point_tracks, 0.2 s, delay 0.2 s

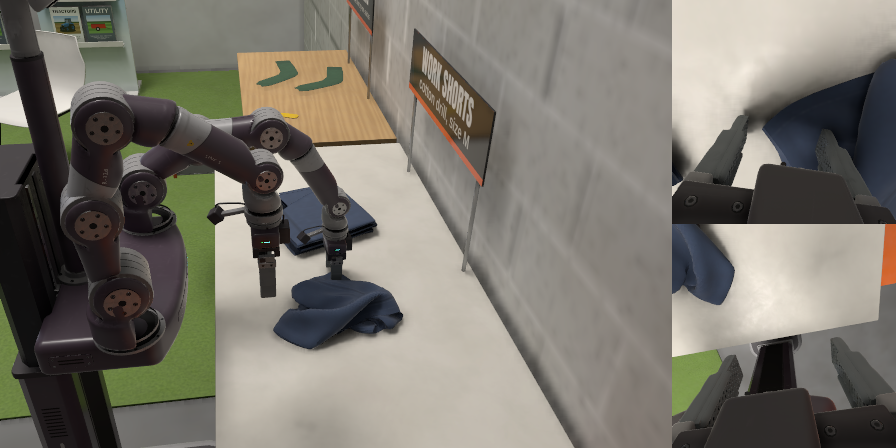R -134 97 1201, -2 84 54, 16 54 -83, 94. L -7 132 1710, -3 84 54, 16 54 -83, 72. Base. Camera 1857, 2 -84 -54
0: (263.1, 220.8, 1.136)
1: (263.7, 256.0, 1.249)
2: (267.4, 291.8, 1.154)
10: (333.6, 234.6, 1.645)
11: (335.1, 281.3, 1.672)
12: (329.8, 261.0, 1.749)
base: (0.000, 0.000, 0.000)

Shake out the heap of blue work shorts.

0: (263.0, 220.9, 1.136)
1: (263.7, 256.1, 1.248)
2: (267.4, 291.8, 1.154)
10: (333.4, 235.6, 1.647)
11: (334.9, 282.2, 1.673)
12: (329.6, 261.9, 1.750)
